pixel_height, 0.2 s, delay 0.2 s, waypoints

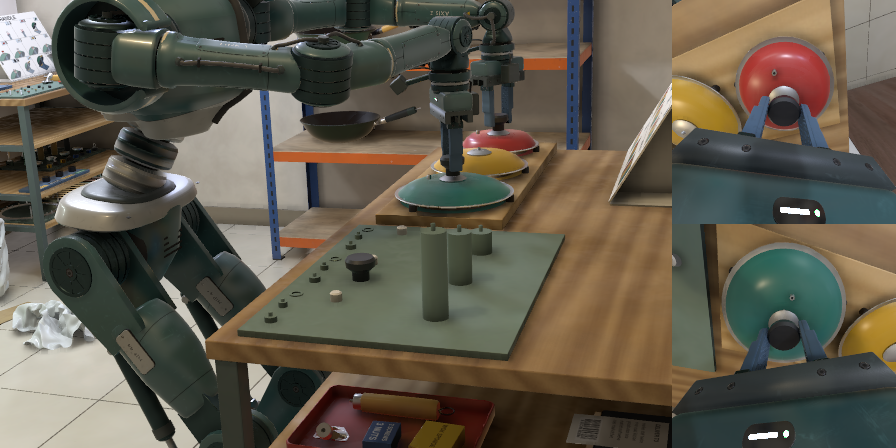R 175 375 1652, 0 100 -1, -13 1 99, 40. L 309 375 2018, 0 100 -1, 79 0 62, 40. Base. Camera 461, -2 28 96, 100 6 0

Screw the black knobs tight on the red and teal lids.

R452161086500611499493 L497119084500604499492 B500500500
